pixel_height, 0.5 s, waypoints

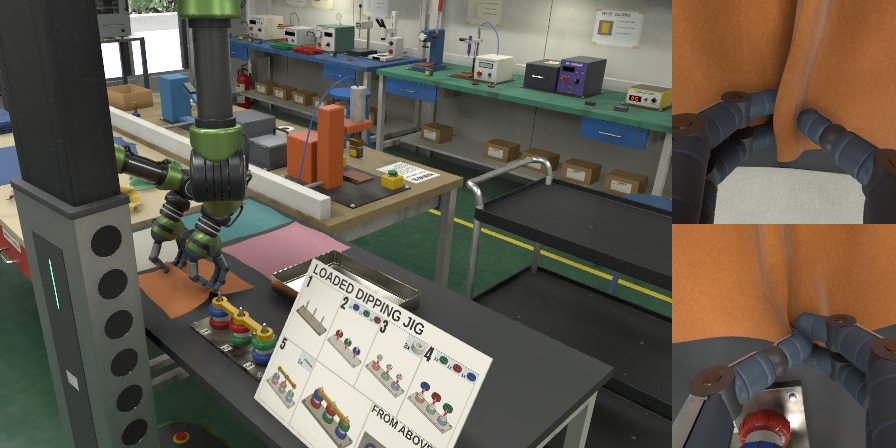R -307 767 1332, 0 100 0, 77 0 64, 0, tips 0 9 140, 12 16 146, -12 19 145. L -434 798 1490, 0 100 1, -77 1 -64, 9, tips 0 17 143, 12 -10 145, -12 -8 145. Base. Camera 814, 1 41 91, 100 -2 0

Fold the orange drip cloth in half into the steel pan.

R206286046t500510494i500486494m500489496 L171267014500500500491t500496500i500506499m500506500 B500500500
